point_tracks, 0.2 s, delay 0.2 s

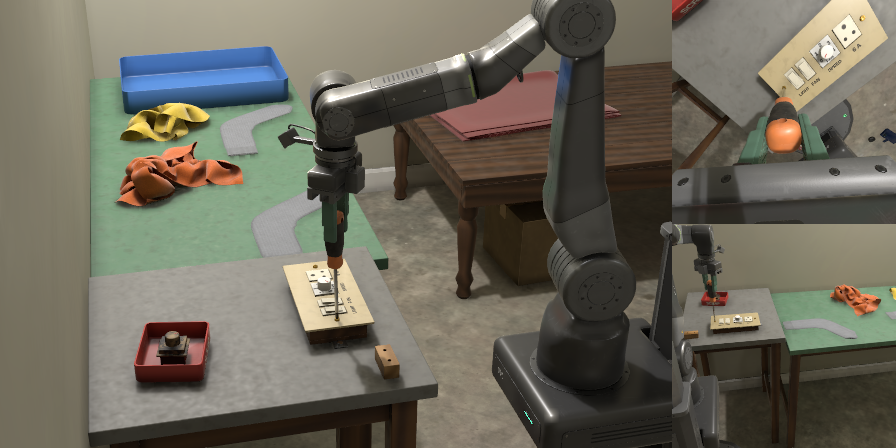R -1 9 1633, 0 89 45, 42 -41 81, 31. Base. Camera 960, -1 -89 -45
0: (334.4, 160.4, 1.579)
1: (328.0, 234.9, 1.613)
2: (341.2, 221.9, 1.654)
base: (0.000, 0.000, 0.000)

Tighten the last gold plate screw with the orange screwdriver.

0: (334.9, 162.1, 1.581)
1: (327.3, 234.5, 1.621)
2: (342.9, 225.3, 1.650)
